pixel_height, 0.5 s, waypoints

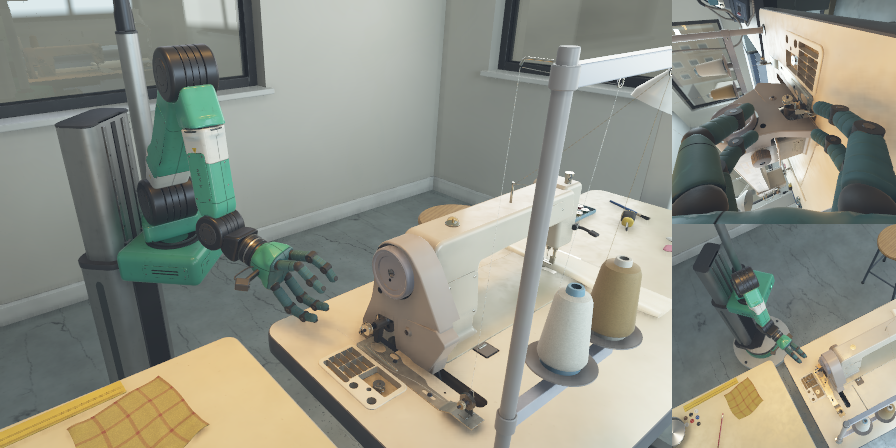R -34 520 805, 80 33 -50, -21 94 28, 65, tips 18 -41 147, 18 41 147, -18 41 147, -18 -40 146. Camera 601, 0 42 91, 100 1 0

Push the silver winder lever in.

done
